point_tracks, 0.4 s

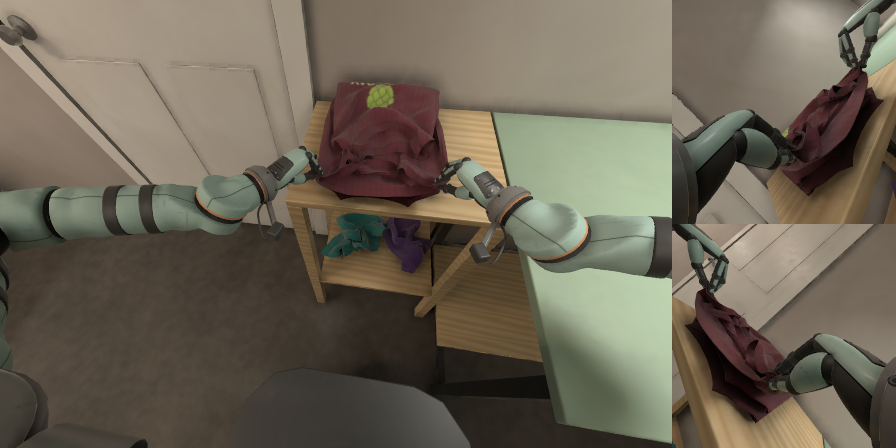R 200 -80 508, -25 -8 96, -36 -92 -17, 0, tips 13 30 106, 18 43 106, 3 42 107. L -37 -104 536, 46 -1 89, -49 83 26, 0, tips 11 -36 104, 18 -40 105, 4 -35 103. Base. Camera 477, -3 -53 -85
0: (493.1, 175.0, 0.392)
1: (442.6, 185.7, 0.510)
2: (439.5, 175.7, 0.506)
3: (0.013, 0.030, 0.106)
4: (0.018, 0.043, 0.106)
5: (0.003, 0.042, 0.107)
10: (277.3, 158.5, 0.429)
11: (313.9, 175.2, 0.538)
12: (318.6, 166.4, 0.533)
13: (0.011, -0.036, 0.104)
14: (0.018, -0.040, 0.105)
15: (0.004, -0.035, 0.103)
base: (0.000, 0.000, 0.000)

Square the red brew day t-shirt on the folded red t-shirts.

0: (498.3, 174.6, 0.394)
1: (445.1, 188.6, 0.510)
2: (441.3, 178.9, 0.507)
3: (0.018, 0.067, 0.086)
4: (0.015, 0.019, 0.093)
5: (0.005, 0.026, 0.098)
10: (273.5, 156.1, 0.429)
11: (311.5, 176.7, 0.537)
12: (316.9, 168.3, 0.532)
13: (0.018, -0.068, 0.086)
14: (0.015, -0.019, 0.093)
15: (0.004, -0.028, 0.099)
